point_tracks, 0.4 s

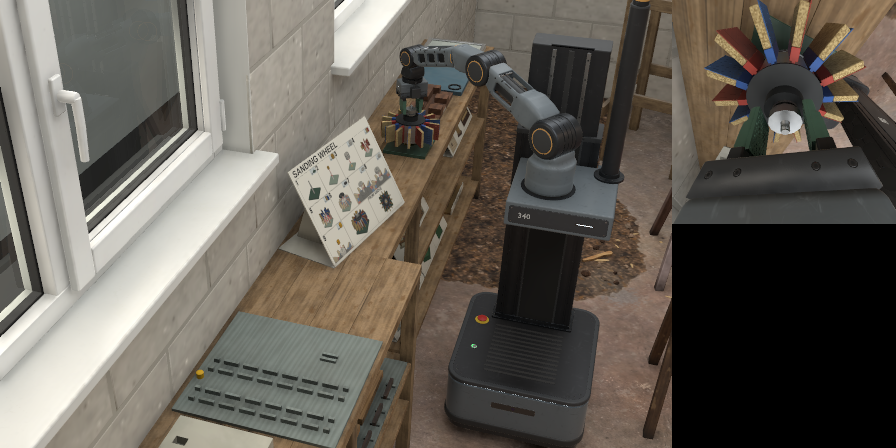R 256 -395 3070, 0 85 53, 97 -13 21, 44. Base. Camera 1437, 0 -85 -53
0: (411.6, 74.6, 3.007)
1: (400.9, 108.4, 3.063)
2: (418.8, 106.6, 3.077)
base: (0.000, 0.000, 0.000)

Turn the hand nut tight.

0: (411.7, 74.6, 3.006)
1: (406.7, 107.9, 3.067)
2: (413.1, 106.8, 3.074)
